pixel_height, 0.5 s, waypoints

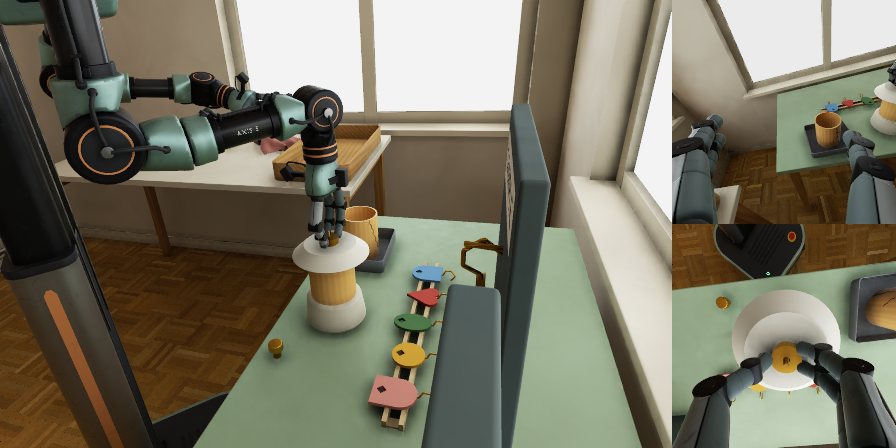R -46 387 735, 0 100 0, 37 0 93, 25, tips 0 -21 145, 12 21 146, -12 21 146. L -159 254 1163, 91 32 -25, -35 29 -89, 126, tips 0 75 145, 12 -74 147, -12 -74 147. Base. Camera 578, -4 45 89, 100 8 0

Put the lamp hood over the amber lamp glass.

R325224211500499500506t500498499i500502499m500503500 L282115324500500500500 B500500500
